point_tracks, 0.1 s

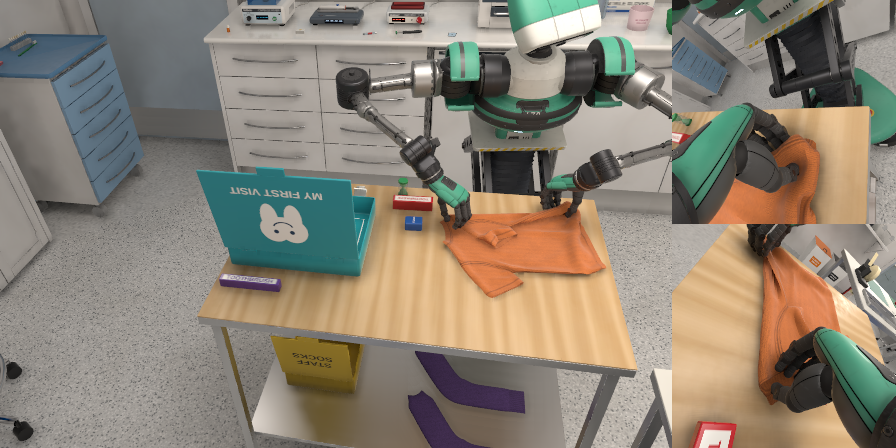R 311 -14 1484, 6 79 61, 89 23 -39, 14, tips 15 32 124, 21 62 125, 4 62 126, -12 62 122, -28 64 110. L 607 -41 1493, 7 79 61, 44 53 -73, 27, tips 15 -26 124, 21 -68 125, 4 -69 125, -13 -66 122, -28 -68 110. Base. Camera 1739, -6 -79 -62
0: (455.0, 180.0, 1.411)
1: (445.6, 216.3, 1.490)
2: (458.2, 219.2, 1.477)
3: (0.015, 0.032, 0.124)
4: (0.021, 0.062, 0.125)
5: (0.004, 0.062, 0.126)
6: (-0.012, 0.062, 0.122)
7: (-0.028, 0.064, 0.110)
10: (570.1, 170.1, 1.420)
11: (568.1, 212.4, 1.476)
12: (555.2, 203.4, 1.510)
13: (0.015, -0.026, 0.124)
14: (0.021, -0.068, 0.125)
15: (0.004, -0.069, 0.125)
16: (-0.013, -0.066, 0.122)
17: (-0.028, -0.068, 0.110)
base: (0.000, 0.000, 0.000)

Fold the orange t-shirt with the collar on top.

0: (455.0, 180.1, 1.411)
1: (445.6, 216.5, 1.490)
2: (458.2, 219.4, 1.477)
3: (0.014, 0.033, 0.124)
7: (-0.028, 0.065, 0.110)
10: (570.8, 171.4, 1.419)
11: (567.0, 212.4, 1.480)
12: (557.3, 205.6, 1.506)
13: (0.016, -0.037, 0.121)
14: (0.021, -0.062, 0.123)
15: (0.004, -0.066, 0.124)
16: (-0.013, -0.063, 0.122)
17: (-0.027, -0.065, 0.110)
